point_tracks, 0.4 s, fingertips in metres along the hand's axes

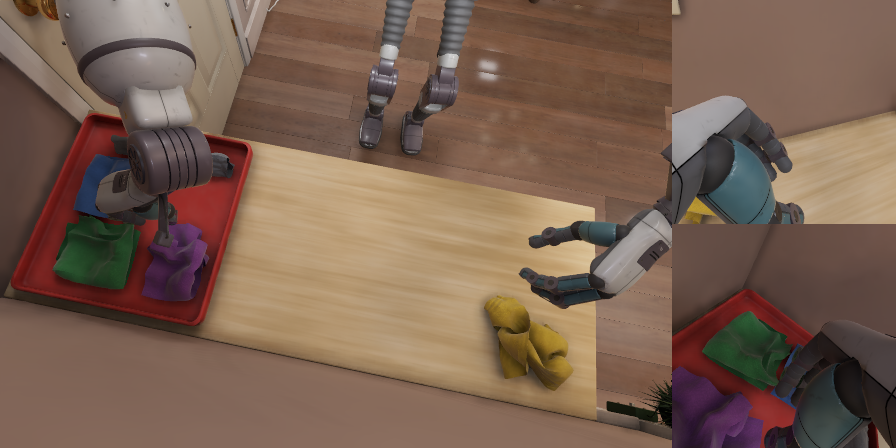R -339 -14 689, -3 28 96, -99 -12 0, 36, tips 21 30 153, 30 86 155, 6 86 155. L 329 57 605, -57 5 82, 32 -90 28, 38, tips 22 -29 154, 30 -87 155, 5 -88 155. Base. Camera 765, 3 -29 -96
0: (118.4, 192.2, 0.574)
1: (167.6, 217.4, 0.689)
2: (137.8, 213.9, 0.689)
3 thumb: (0.021, 0.030, 0.153)
4 index: (0.030, 0.086, 0.155)
5 middle: (0.006, 0.086, 0.155)
10: (626.2, 260.2, 0.506)
11: (539.9, 241.5, 0.613)
12: (533.8, 274.5, 0.596)
13 thumb: (0.022, -0.029, 0.154)
14 index: (0.030, -0.087, 0.155)
15 middle: (0.005, -0.088, 0.155)
base: (0.000, 0.000, 0.000)

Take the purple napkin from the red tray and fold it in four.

0: (130.3, 200.2, 0.591)
1: (176.3, 224.1, 0.705)
2: (147.4, 219.7, 0.706)
3 thumb: (0.022, 0.029, 0.153)
10: (626.5, 260.0, 0.505)
11: (540.1, 241.3, 0.612)
12: (534.0, 274.4, 0.596)
